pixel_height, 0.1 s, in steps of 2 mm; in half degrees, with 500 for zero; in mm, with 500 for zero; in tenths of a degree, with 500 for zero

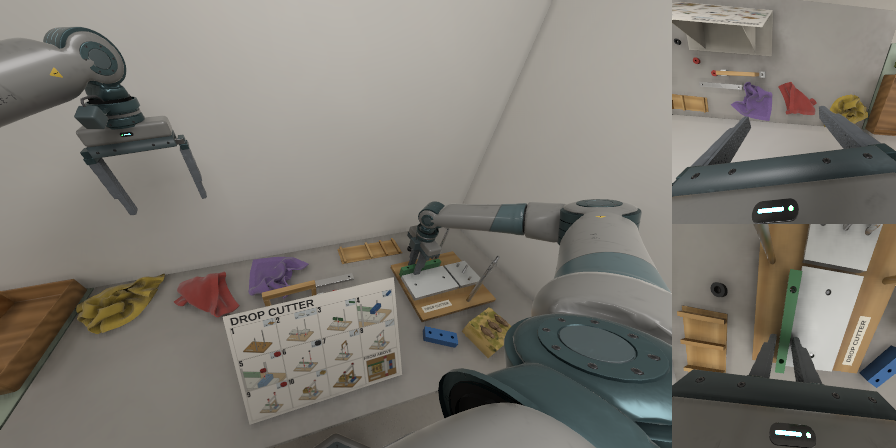R 306 694 558, 0 100 -1, 27 -1 -96, 29. L -379 285 423, 0 100 0, -89 0 -46, 128. Base. Camera 1570, 0 65 76, 100 0 0

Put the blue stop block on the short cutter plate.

R415263451500499500500 L168199642 B500500500
